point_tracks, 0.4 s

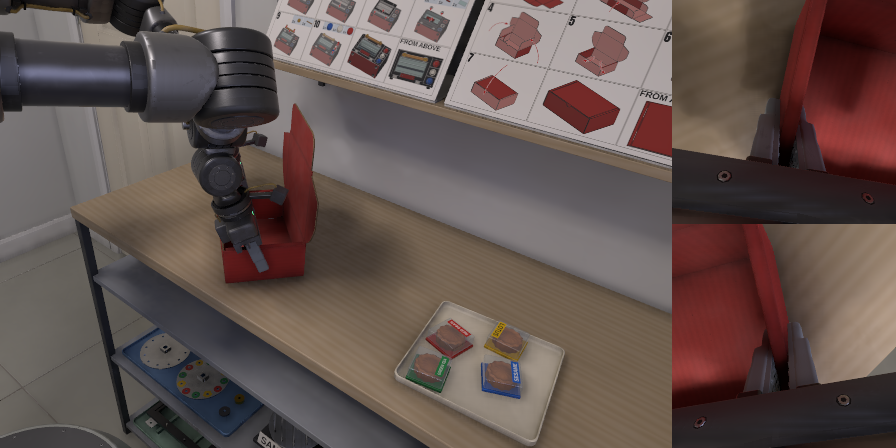R -141 72 969, 27 78 57, 25 51 -82, 9. L -197 -38 1157, 28 77 57, 25 52 -82, 9. Base. Camera 1417, 7 -85 -52
0: (235.8, 210.9, 0.900)
1: (259.1, 256.9, 0.980)
2: (261.1, 265.6, 0.957)
10: (226.2, 161.1, 1.088)
11: (248.3, 209.1, 1.145)
12: (246.8, 202.8, 1.168)
base: (0.000, 0.000, 0.000)

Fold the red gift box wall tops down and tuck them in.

0: (237.6, 220.3, 0.913)
1: (260.5, 265.9, 0.990)
2: (262.0, 272.1, 0.974)
10: (227.0, 167.2, 1.098)
11: (248.1, 213.5, 1.159)
12: (247.0, 209.0, 1.175)
